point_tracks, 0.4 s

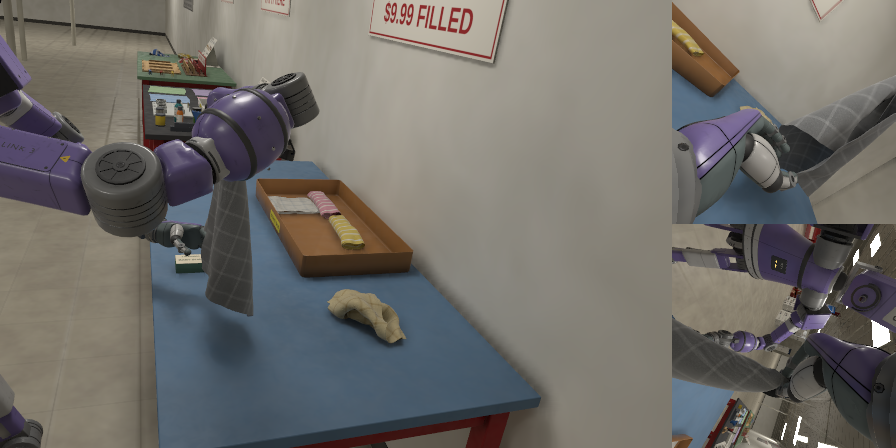R -199 -194 1003, -14 -5 99, -99 -7 -14, 0, tips 13 41 125, 21 50 125, 4 50 125, -12 47 121. L -309 58 1188, 45 45 -77, -88 7 -47, 31, tips 15 -24 124, 21 -70 126, 4 -70 125, -13 -71 122. Base. Camera 694, 12 -92 -37
0: (225.8, 110.1, 0.884)
1: (235.2, 120.8, 1.004)
2: (224.5, 119.7, 1.001)
3: (0.013, 0.041, 0.125)
4: (0.021, 0.050, 0.125)
5: (0.004, 0.050, 0.125)
6: (-0.012, 0.047, 0.121)
10: (184.3, 224.7, 1.280)
11: (185.1, 250.1, 1.176)
12: (208.1, 248.0, 1.200)
13: (0.015, -0.024, 0.124)
14: (0.021, -0.070, 0.126)
15: (0.004, -0.070, 0.125)
16: (-0.013, -0.071, 0.122)
base: (0.000, 0.000, 0.000)

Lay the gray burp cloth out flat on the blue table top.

0: (225.7, 110.1, 0.884)
1: (235.2, 120.7, 1.004)
2: (224.4, 119.7, 1.001)
3: (0.017, 0.061, 0.117)
4: (0.020, 0.037, 0.120)
5: (0.005, 0.045, 0.123)
10: (183.7, 234.2, 1.240)
11: (189.9, 261.1, 1.140)
12: (209.9, 258.4, 1.163)
13: (0.015, -0.027, 0.124)
14: (0.021, -0.067, 0.125)
15: (0.004, -0.069, 0.125)
16: (-0.013, -0.069, 0.122)
